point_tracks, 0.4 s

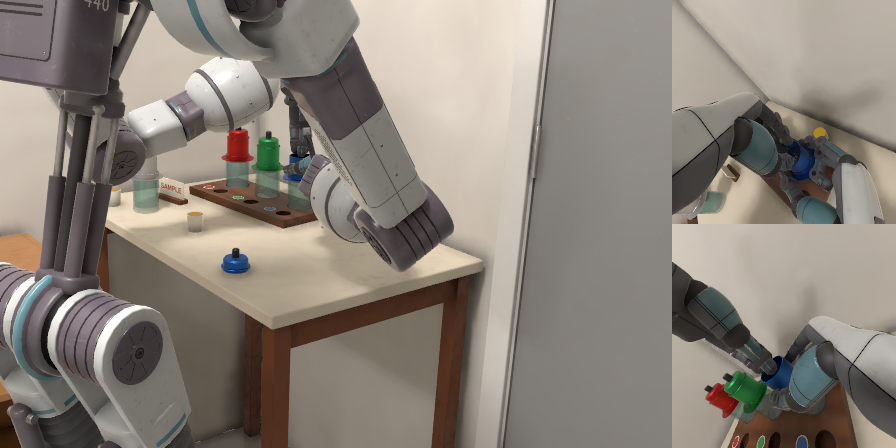R -74 -128 1951, -62 -1 79, 78 -15 61, 30, tips 22 21 153, 23 89 155, 9 56 79. L -78 -176 1938, -4 95 30, 15 30 -94, 13, tips 21 -41 153, 34 -75 154, 9 -75 155. Base. Camera 581, 4 -95 -30
0: (335.2, 164.3, 1.857)
1: (293.6, 167.8, 1.936)
2: (311.3, 165.3, 1.966)
3: (0.022, 0.021, 0.153)
4: (0.023, 0.089, 0.155)
5: (0.009, 0.056, 0.079)
10: (301.9, 92.0, 1.902)
11: (301.1, 146.8, 1.922)
12: (299.4, 143.5, 1.953)
13: (0.021, -0.041, 0.153)
14: (0.034, -0.075, 0.154)
15: (0.009, -0.075, 0.155)
base: (0.000, 0.000, 0.000)

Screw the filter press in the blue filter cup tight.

0: (335.4, 165.4, 1.857)
1: (296.6, 168.6, 1.941)
2: (308.8, 166.8, 1.962)
3: (0.020, 0.036, 0.151)
4: (0.024, 0.075, 0.151)
5: (0.009, 0.055, 0.080)
10: (301.7, 94.2, 1.903)
11: (300.5, 148.2, 1.929)
12: (299.5, 146.3, 1.948)
13: (0.021, -0.049, 0.153)
14: (0.034, -0.069, 0.154)
15: (0.009, -0.066, 0.155)
